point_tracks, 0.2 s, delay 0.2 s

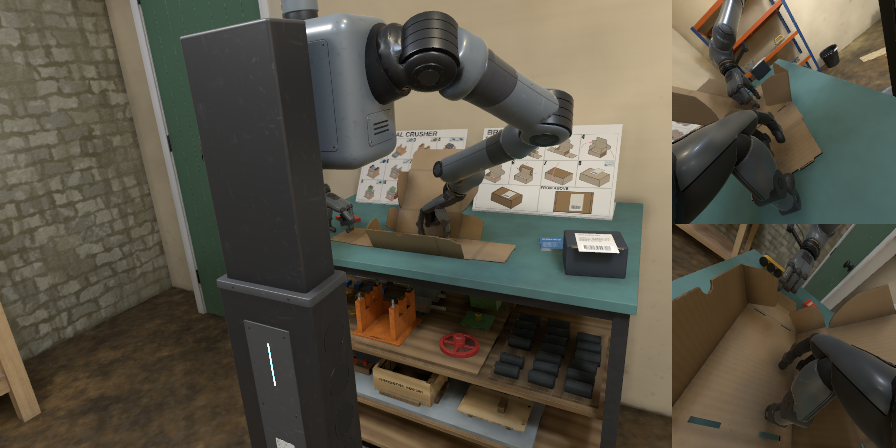R 292 32 1328, 11 94 31, -67 -16 72, 36, tips 17 10 124, 27 81 125, 6 44 67, -13 41 59. L 21 27 1456, 21 95 23, -81 4 59, 29, tips 17 -16 108, 27 -78 108, 6 -44 75, -13 -40 67. Base. Camera 482, -10 -95 -30
0: (431.9, 195.0, 1.290)
1: (441.5, 235.6, 1.307)
2: (425.9, 232.3, 1.348)
3: (0.017, 0.010, 0.124)
4: (0.027, 0.081, 0.125)
5: (0.006, 0.044, 0.067)
6: (-0.013, 0.041, 0.059)
10: (333.6, 195.7, 1.428)
11: (335.4, 231.5, 1.470)
12: (347.6, 231.1, 1.441)
13: (0.017, -0.016, 0.108)
14: (0.027, -0.078, 0.108)
15: (0.006, -0.044, 0.075)
16: (-0.013, -0.040, 0.067)
base: (0.000, 0.000, 0.000)

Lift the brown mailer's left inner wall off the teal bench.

0: (433.6, 201.8, 1.293)
1: (441.2, 241.9, 1.315)
2: (429.7, 239.4, 1.344)
3: (0.017, 0.018, 0.124)
4: (0.026, 0.076, 0.125)
10: (334.8, 198.4, 1.435)
11: (336.5, 234.0, 1.476)
12: (348.6, 233.7, 1.448)
13: (0.017, -0.015, 0.108)
